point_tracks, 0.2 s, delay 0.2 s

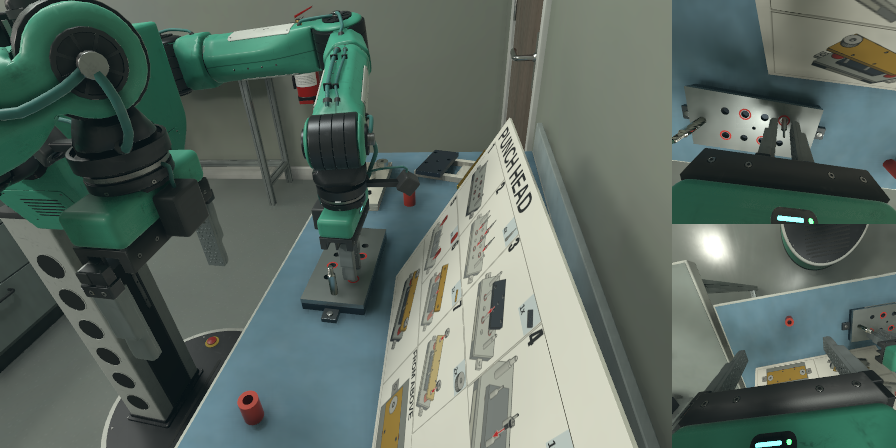R -140 65 382, 13 83 54, 25 -55 79, 110. L 25 67 647, 12 83 54, -26 56 -79, 18. Base. Camera 454, -13 -83 -54
0: (132.6, 177.4, 0.317)
1: (139.1, 349.0, 0.330)
2: (217.0, 250.4, 0.434)
10: (342.4, 199.5, 0.581)
11: (347.8, 273.5, 0.631)
12: (353.5, 257.9, 0.662)
base: (0.000, 0.000, 0.000)

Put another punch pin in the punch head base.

0: (132.5, 177.7, 0.317)
1: (139.0, 349.4, 0.330)
2: (217.0, 250.7, 0.433)
10: (338.6, 163.6, 0.567)
11: (344.3, 242.2, 0.617)
12: (350.4, 227.7, 0.647)
